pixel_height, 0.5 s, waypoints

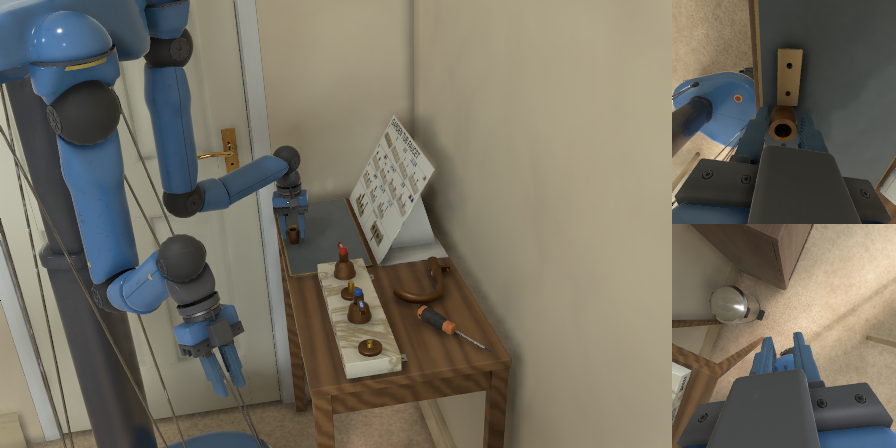R -218 777 931, 26 93 -27, -73 0 -69, 24. L -174 970 1798, 0 100 1, 100 0 2, 40. Base. Camera 1009, -3 47 88, 100 6 0

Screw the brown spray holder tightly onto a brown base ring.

R228383232 L293233036500500500482 B500500500
